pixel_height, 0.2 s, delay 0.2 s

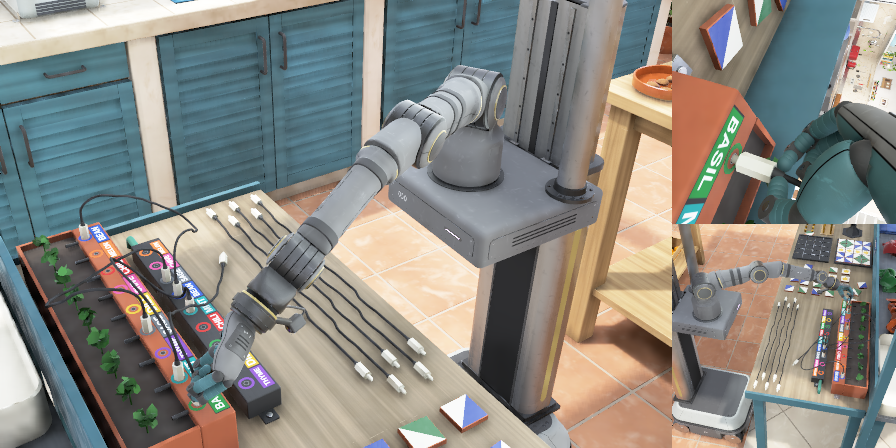R -193 727 726, -78 63 1, -1 1 -100, 1, tips 13 29 90, 15 48 92, 5 36 62. Base. Camera 841, 0 54 84, 100 0 0

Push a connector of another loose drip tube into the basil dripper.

R188393099500500500499t503516492i504483489m500500497 B500500500
